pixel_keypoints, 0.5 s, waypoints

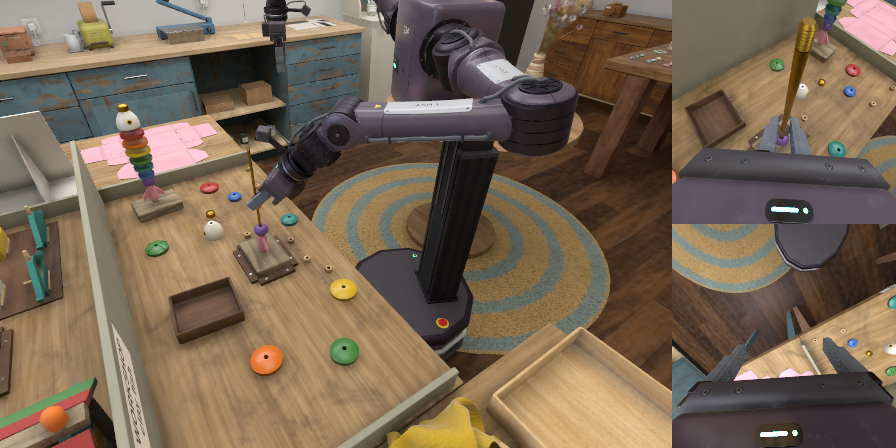R -174 -503 1162, -1 79 62, 12 61 -78, 110. L -172 -50 803, -69 46 56, 23 -60 77, 16. Camera 626, 0 -79 -61

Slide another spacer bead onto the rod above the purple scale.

R440194500 L456452541427482543418501533
